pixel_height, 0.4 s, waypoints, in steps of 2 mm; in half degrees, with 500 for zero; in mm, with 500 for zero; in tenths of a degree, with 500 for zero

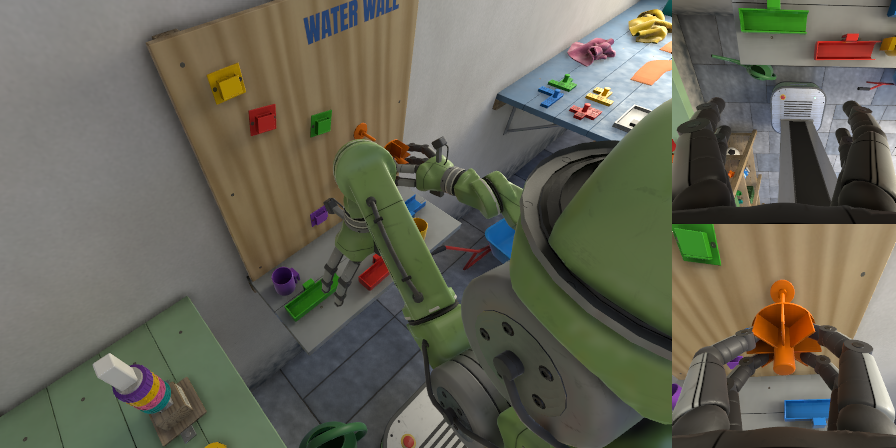R 123 560 678, -64 22 74, 76 3 65, 38, tips 18 -27 146, 18 27 146, -18 27 146, -18 -27 146. L 21 572 369, 0 100 0, 76 0 65, 126, tips 18 74 147, 18 -74 147, -18 -74 147, -18 74 147. Base. Camera 1559, -4 76 65, 100 5 0

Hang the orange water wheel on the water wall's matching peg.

R386146509497499493486t501512497i499481495m499481495r499518495 L361270494500500500500 B500500500
